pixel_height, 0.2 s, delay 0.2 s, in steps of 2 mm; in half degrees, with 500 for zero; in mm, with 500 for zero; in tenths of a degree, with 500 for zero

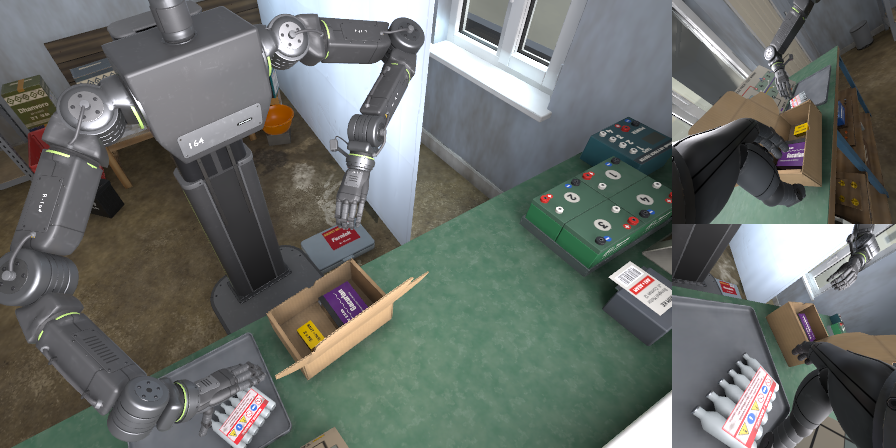R -257 776 233, 21 96 -16, 60 0 80, 81, tips 13 -29 91, 18 107 93, 3 108 94, -10 108 90, -25 102 74. L -26 684 613, -6 98 -16, 34 17 92, 44, tips 13 -11 104, 18 -68 105, 3 -67 105, -10 -68 102, -23 -70 92. Base. Camera 1616, -6 75 65, 100 8 0

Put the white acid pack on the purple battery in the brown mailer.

R234404412500500500500t500500500i500500500r500500500l500501498 L346216466500500500499t500500500i500500500m500499500r500500500 B500500500
